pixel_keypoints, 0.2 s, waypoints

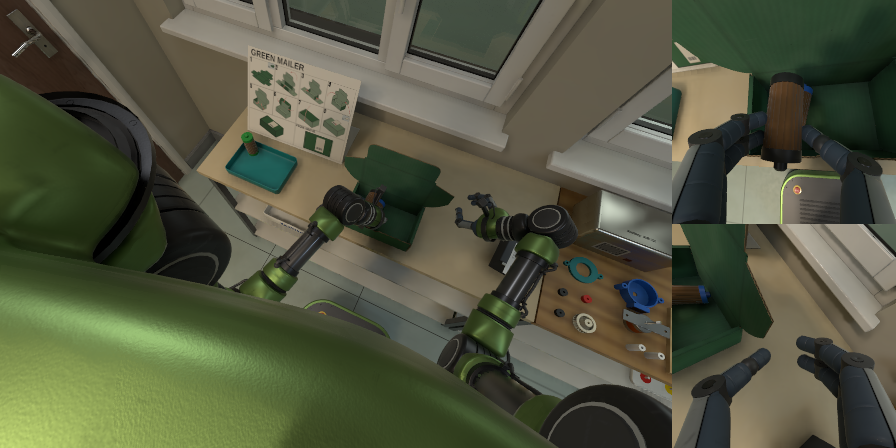R 379 -52 805, -12 -46 88, 76 -61 -21, 28, tips 0 -23 146, 12 22 147, -12 22 147. L 99 -49 858, 9 -20 98, 84 53 3, 36, tips 0 26 145, 12 -26 147, -12 -27 146. Base. Camera 909, 0 -39 -92

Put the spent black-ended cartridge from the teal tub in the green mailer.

R655500500t500500500i500500500m500499500 L551482487560488481548482494t500488497i500510498m500510498
